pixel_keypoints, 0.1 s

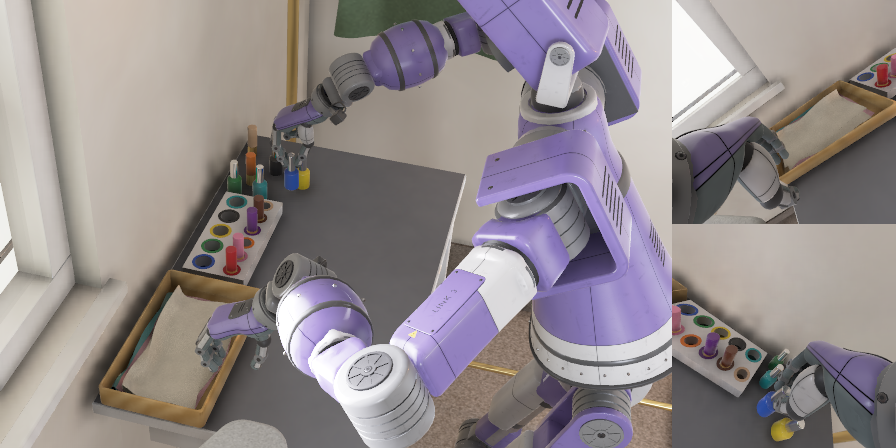R -85 -126 2020, -4 78 63, -97 -19 17, 7, tips 15 36 124, 24 59 125, 6 57 125, -10 42 56. L -149 203 1584, -5 77 64, 97 19 -16, 42, tips 15 -18 124, 21 -75 125, 4 -75 125, -12 -76 122. Base. Camera 1281, 4 -78 -63

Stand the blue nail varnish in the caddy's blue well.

R455309490460390490449387490t501509498i500495499m500496498r500499500 L400612500422705500381691500t500500501i500500501m500500500r500500500 B500500500
